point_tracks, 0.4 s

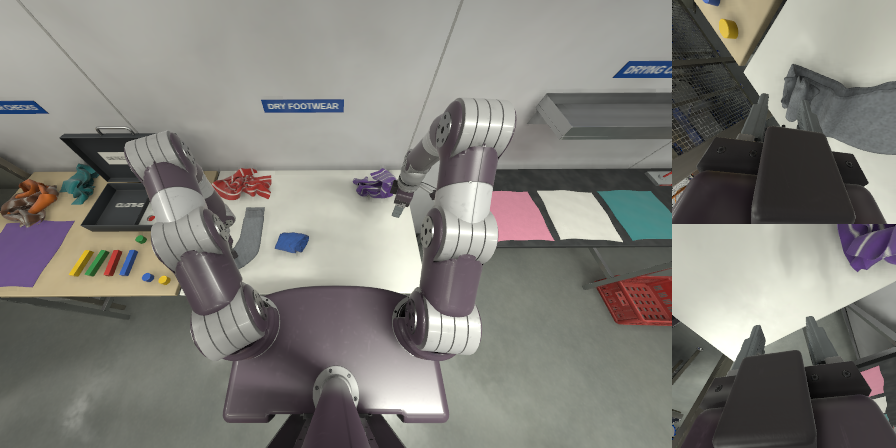R 227 -63 815, 0 49 87, 35 -82 46, 60. L -444 132 800, -45 69 57, 68 -15 72, 43. Base. Head 0 60. Camera 1688, 0 -50 -87
0: (406.6, 184.5, 0.710)
1: (394.9, 214.4, 0.796)
2: (399.7, 197.2, 0.833)
10: (215.5, 237.9, 0.732)
11: (220.0, 257.5, 0.823)
12: (201.0, 262.3, 0.778)
base: (0.000, 0.000, 0.000)
head: (0.000, 1.048)

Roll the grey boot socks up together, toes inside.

0: (406.6, 184.5, 0.710)
1: (395.0, 214.4, 0.796)
2: (399.8, 197.2, 0.833)
10: (199.7, 243.0, 0.705)
11: (217.3, 257.8, 0.812)
12: (195.9, 266.5, 0.775)
